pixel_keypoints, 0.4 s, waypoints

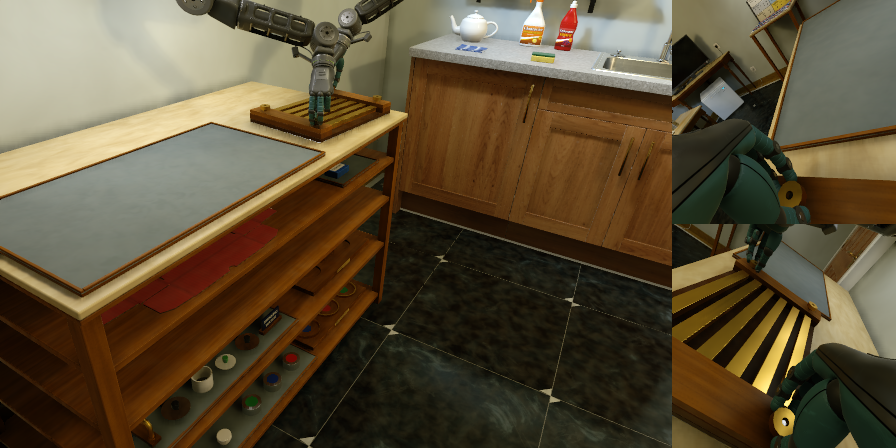R -13 -485 1669, -5 86 51, -62 37 -69, 23, tips 10 26 124, 25 61 125, 4 68 126, -10 43 56. L -54 -295 1336, -4 87 50, -1 -50 87, 23, tips 23 -25 124, 26 -65 126, 4 -59 125, -11 -43 56. Base. Camera 1295, 5 -87 -50

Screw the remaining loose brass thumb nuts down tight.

R496239501501290507488295495t504487501i499521500m502513499r500498507 L480277500479336510479348490t493511500i498485500m501478500r501502508 B500500500
